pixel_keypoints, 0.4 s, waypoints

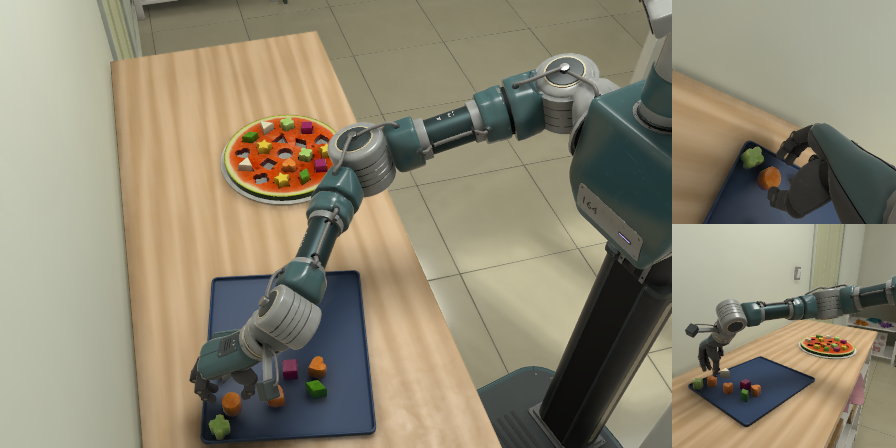R -171 268 1119, 0 67 74, -100 -4 4, 37, tips 15 21 124, 24 73 125, 6 73 125, -10 40 66, -22 39 60. Base. Camera 1067, 0 -67 -74

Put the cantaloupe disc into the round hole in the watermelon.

R387701519411762517380758517t500500500i500500500m500500500r500500500l500500500
